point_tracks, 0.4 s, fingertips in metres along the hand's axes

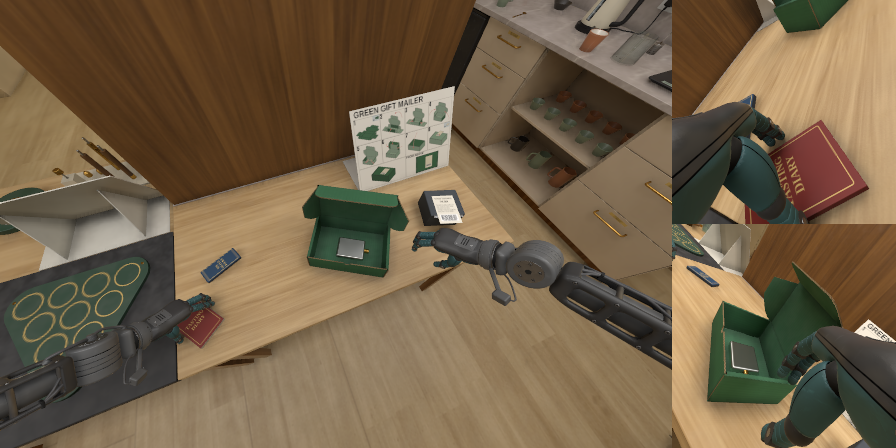R 246 83 602, -20 35 92, -75 -66 9, 55, tips 15 12 125, 24 82 125, 7 82 126, -10 40 66. L -412 282 655, 1 48 88, -48 77 -41, 96, tips 15 12 123, 23 -106 124, 6 -107 125, -10 -41 66. Base. Head 0 60. Camera 1505, 0 -50 -87
0: (457.7, 241.7, 0.492)
1: (437.5, 263.3, 0.599)
2: (415.7, 244.6, 0.606)
3 thumb: (0.015, 0.012, 0.125)
4 index: (0.024, 0.082, 0.125)
5 middle: (0.007, 0.082, 0.126)
6 ring: (-0.010, 0.040, 0.066)
10: (166.8, 314.8, 0.550)
11: (179.0, 339.1, 0.631)
12: (208.3, 301.3, 0.679)
13 thumb: (0.015, 0.012, 0.123)
14 index: (0.023, -0.106, 0.124)
15 middle: (0.006, -0.107, 0.125)
16 ring: (-0.010, -0.041, 0.066)
base: (0.000, 0.000, 0.000)
head: (0.000, 1.047)

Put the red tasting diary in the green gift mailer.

0: (457.7, 241.7, 0.492)
1: (437.4, 263.3, 0.599)
2: (415.7, 244.7, 0.606)
10: (166.8, 314.8, 0.549)
11: (182.2, 334.9, 0.636)
12: (205.5, 304.9, 0.674)
13 thumb: (0.015, 0.003, 0.124)
14 index: (0.023, -0.096, 0.125)
15 middle: (0.006, -0.093, 0.125)
16 ring: (-0.010, -0.041, 0.065)
head: (-0.002, 1.047)
